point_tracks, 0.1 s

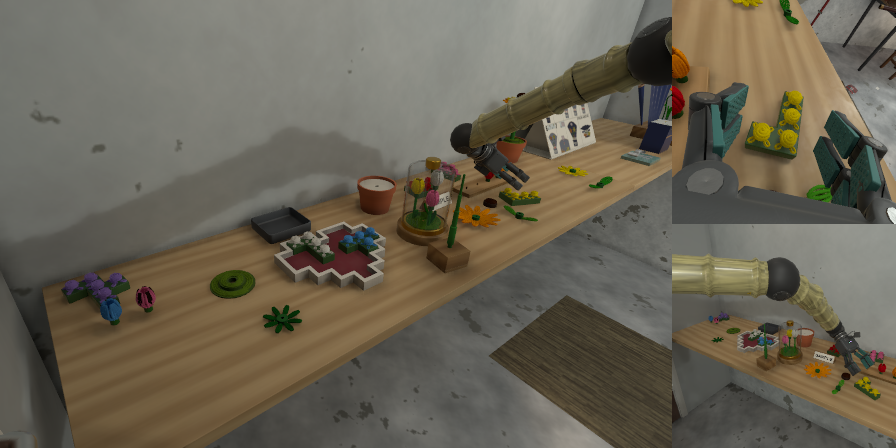R 551 -150 1253, 78 41 47, 26 48 -84, 80. Base. Camera 555, 3 -87 -49
0: (487.9, 156.6, 1.196)
1: (501.3, 169.3, 1.294)
2: (521.1, 181.6, 1.211)
base: (0.000, 0.000, 0.000)

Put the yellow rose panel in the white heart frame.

0: (489.8, 160.7, 1.204)
1: (502.9, 173.0, 1.303)
2: (522.7, 185.5, 1.220)
